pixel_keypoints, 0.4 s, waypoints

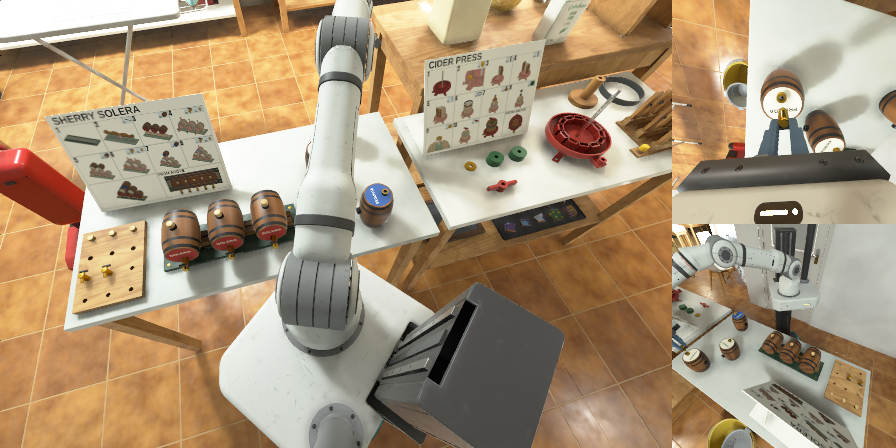R 17 -428 958, -17 57 80, 54 74 -41, 14. Base. Head -55 61. Camera 833, 0 -49 -87

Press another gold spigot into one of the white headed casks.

R512247511504301507506306513 B500500500
